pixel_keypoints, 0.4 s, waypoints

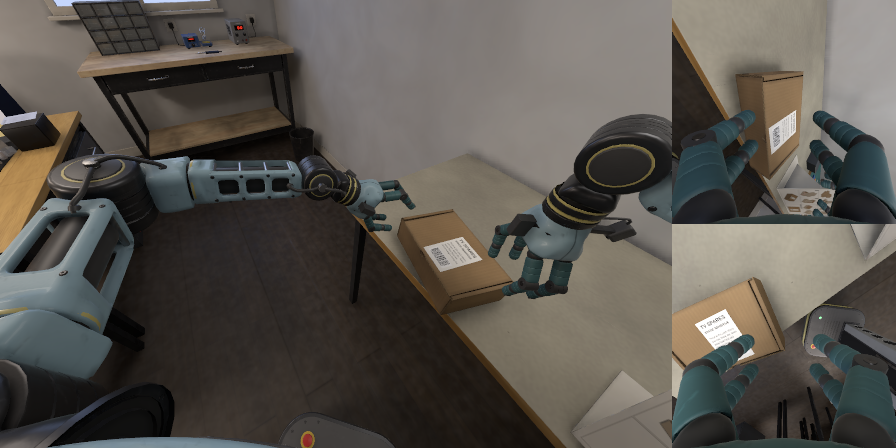R 303 80 411, 0 69 72, -13 72 -69, 60, tips 19 -38 131, 19 38 131, -19 37 131, -19 -38 131. L 140 -30 570, 80 26 54, 56 -66 -51, 59, tips 18 38 131, 19 -38 131, -19 -38 131, -19 38 131. Base. Camera 554, 0 -69 -72

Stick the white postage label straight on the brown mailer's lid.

done
